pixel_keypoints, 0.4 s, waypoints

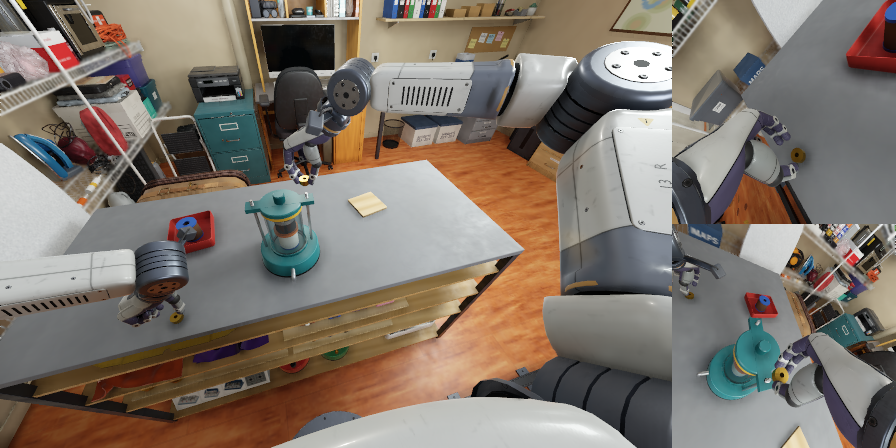R -74 -109 527, 0 71 71, -91 -30 30, 16, tips 15 31 124, 25 62 125, 5 62 125, -10 43 56, -22 42 51. L -393 199 523, 1 70 71, 100 0 -1, 37, tips 15 -21 125, 23 -73 125, 6 -73 125, -10 -40 66, -21 -39 60. Base. Camera 567, 0 -70 -71

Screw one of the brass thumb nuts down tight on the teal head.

R463359513473436515464432506t502526490i496484494m500487494r500500500l501499500 L299586501345626500318626500t500501499i500500500m500500500r500500499l499500499
